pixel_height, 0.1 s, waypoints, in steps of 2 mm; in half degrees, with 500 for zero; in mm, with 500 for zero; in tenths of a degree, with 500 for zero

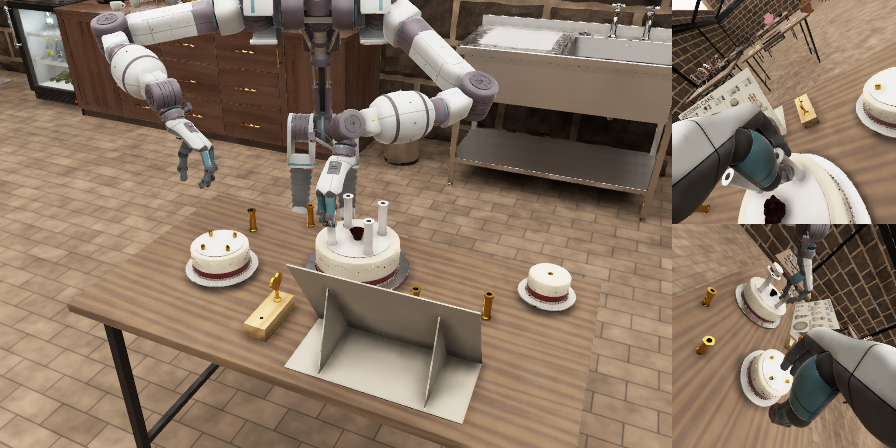R -417 753 1551, -13 96 -23, 85 -1 -52, 62, tips 21 17 153, 30 98 154, 6 99 155. L -25 807 1405, 1 100 0, 25 0 97, 13, tips 22 -40 153, 30 -74 155, 6 -74 154. Base. Camera 1750, -1 51 86, 100 1 0

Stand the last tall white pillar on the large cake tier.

R194177498500501500501t500500500i500500500 L329218471500500500487t501489497i499508497m500503498 B500501500
